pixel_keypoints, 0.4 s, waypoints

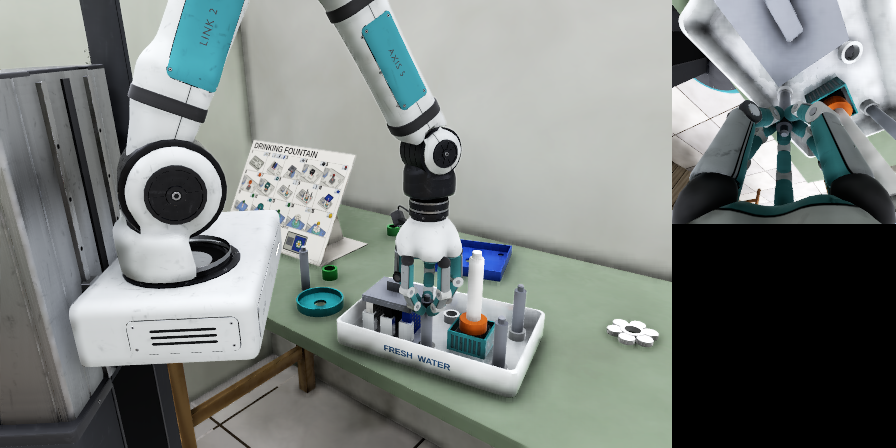R 147 129 818, 4 95 32, 84 14 -52, 13, tips 0 -13 145, 13 -4 146, 8 12 146, -9 12 146, -13 -4 146. Base. Camera 506, -4 -94 -34

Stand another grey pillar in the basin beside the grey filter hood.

R590521503579619505599627502t499517487i475507481m485478479r516477479l527510477 B500500500
